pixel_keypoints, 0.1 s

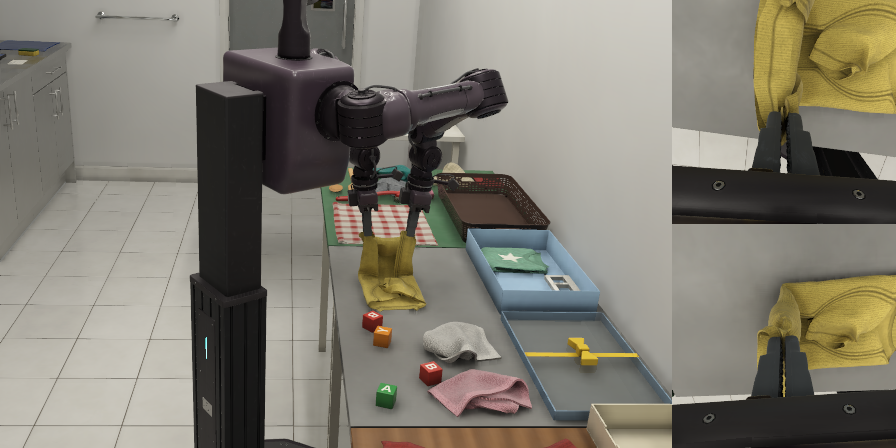R 197 19 2070, -15 93 34, 12 36 -93, 2. L 82 17 2055, 6 92 38, 12 37 -92, 5. Base. Camera 1705, 4 -93 -37

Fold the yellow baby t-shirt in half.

R578441509569503508571505511 L525441509528506511527503507 B492488491
